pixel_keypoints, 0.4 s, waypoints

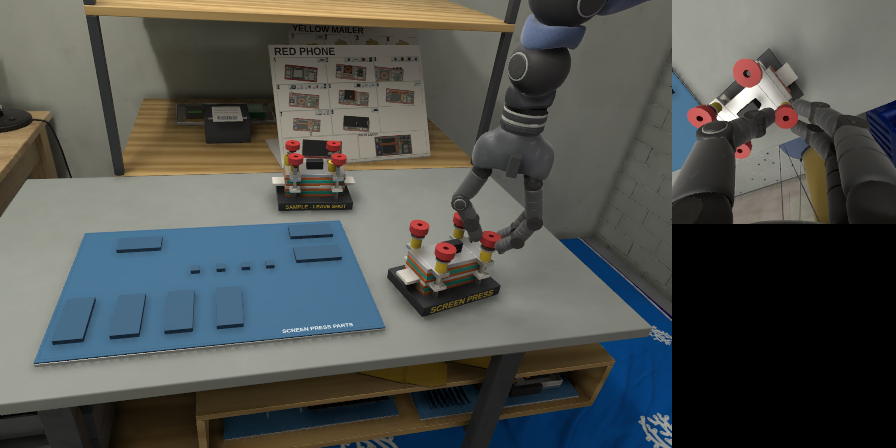R 247 15 776, -7 85 52, 96 21 -21, 19, tips 0 -21 176, 15 20 178, -15 20 178. Base. Camera 522, 7 -85 -52

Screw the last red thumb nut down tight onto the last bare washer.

R673410502648506509659518496t500512495i500491497m500490496 B500500500
